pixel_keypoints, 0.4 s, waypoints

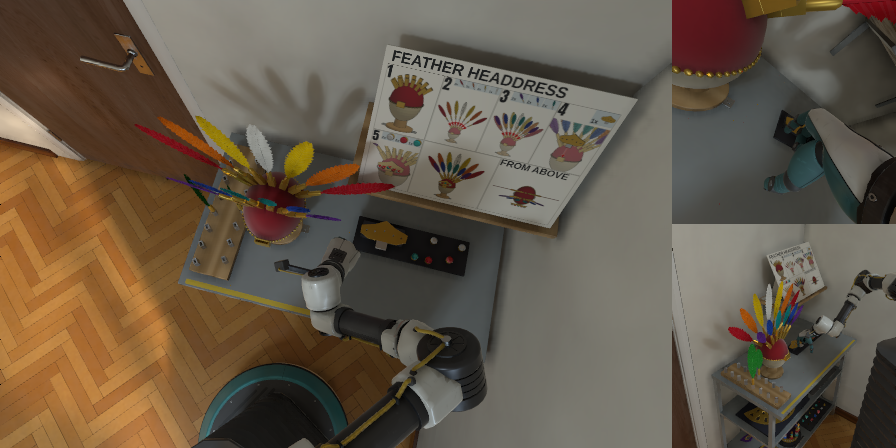R 3 94 1086, 5 32 95, 36 -89 28, 54, tips 15 -1 124, 15 93 125, 7 43 74, -10 40 66, -21 39 60. Base. Camera 1171, 1 -28 -96

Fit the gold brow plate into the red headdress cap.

R498535500t500500500i500500500m500500499r500500499l500501499 B473465539
